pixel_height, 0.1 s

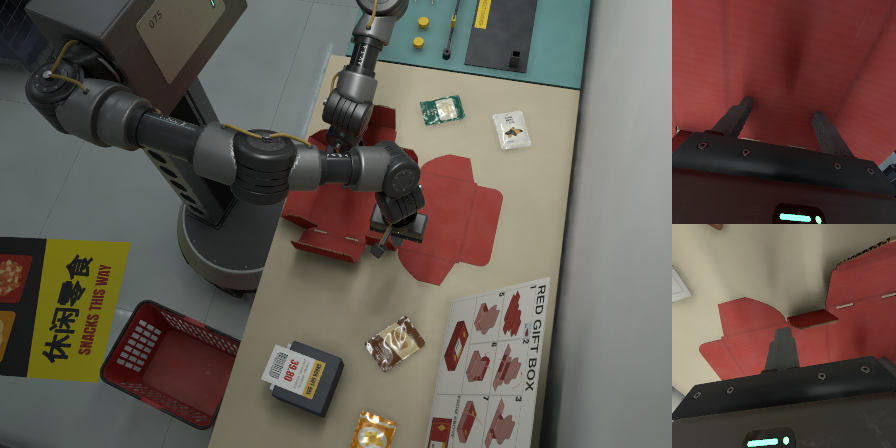R 26 1203 476, -1 100 0, -95 -1 30, 0. L -75 1273 674, 0 100 0, -95 0 30, 84. Base. Camera 1288, -8 91 40, 100 9 0

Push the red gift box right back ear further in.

R400241079500500499501 L352178005500501500501 B500500500
